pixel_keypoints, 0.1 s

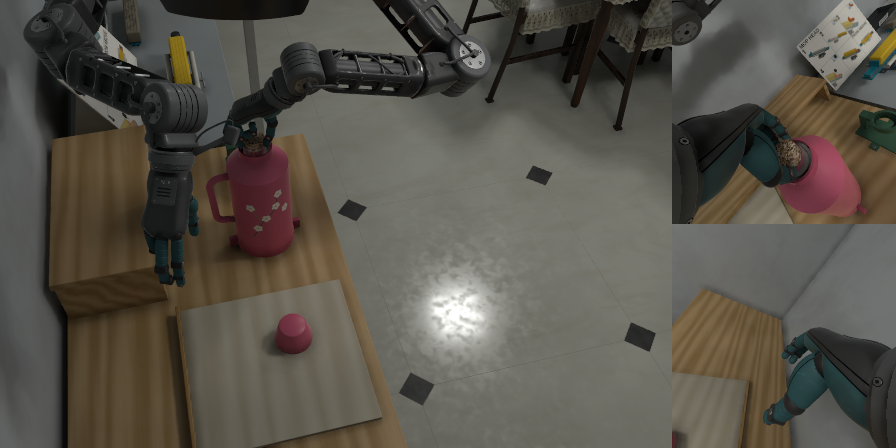R -231 44 1066, 0 66 75, -16 74 -65, 83, tips 15 -2 124, 24 96 125, 6 95 125, -10 41 66. L -166 -170 1417, -2 66 75, 100 8 -5, 34, tips 14 -22 124, 26 -72 125, 5 -71 124, -10 -43 56. Base. Camera 1263, 0 -66 -75

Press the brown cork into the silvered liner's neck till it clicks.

R335460500358503502337582499t500500500i500500500m500500500r500500500 L413303500428373500409371500t504465487i496520495m500516495r500501500
